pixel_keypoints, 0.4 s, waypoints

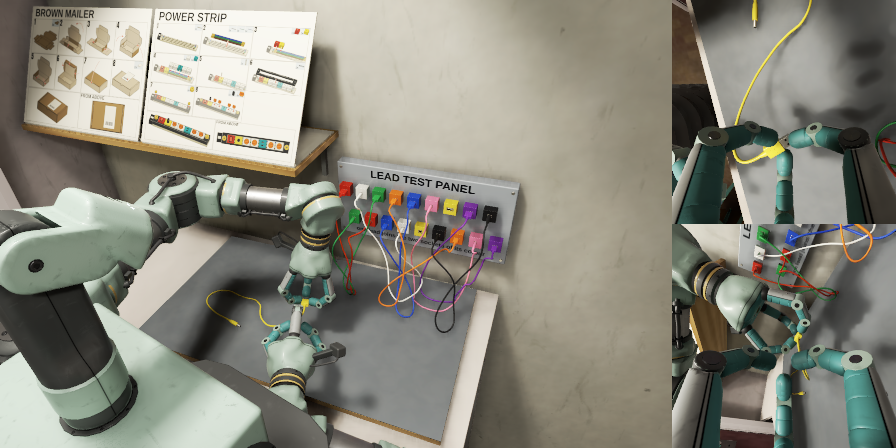R -76 187 892, 2 -49 87, -12 86 49, 19, tips 0 -18 132, 16 8 133, -15 9 132. L -67 167 989, -16 86 48, 2 -48 87, 15, tips 0 14 132, 14 -8 132, -15 -7 132. Base. Camera 799, -6 -83 -56

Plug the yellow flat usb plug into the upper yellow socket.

R464671575470607577465633572t500500500i500500500m501500500 L476545500469609493468618507t500499499i489502493m511501494 B500500500
